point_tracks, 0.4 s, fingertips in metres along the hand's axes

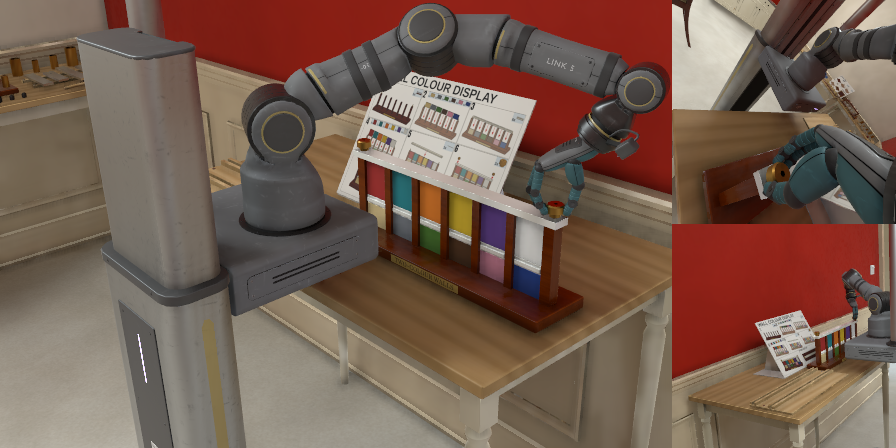R 330 -25 1218, 4 91 41, -93 -12 36, 20, tips 13 21 104, 20 53 104, 5 54 105. Base. Camera 1461, -5 -91 -41
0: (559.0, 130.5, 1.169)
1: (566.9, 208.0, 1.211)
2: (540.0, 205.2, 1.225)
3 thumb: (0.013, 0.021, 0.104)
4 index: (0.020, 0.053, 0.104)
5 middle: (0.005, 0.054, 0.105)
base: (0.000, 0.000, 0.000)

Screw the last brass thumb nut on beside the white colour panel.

0: (558.7, 129.9, 1.170)
1: (561.6, 207.0, 1.215)
2: (544.8, 204.8, 1.225)
3 thumb: (0.015, 0.035, 0.101)
4 index: (0.019, 0.049, 0.104)
5 middle: (0.005, 0.050, 0.104)
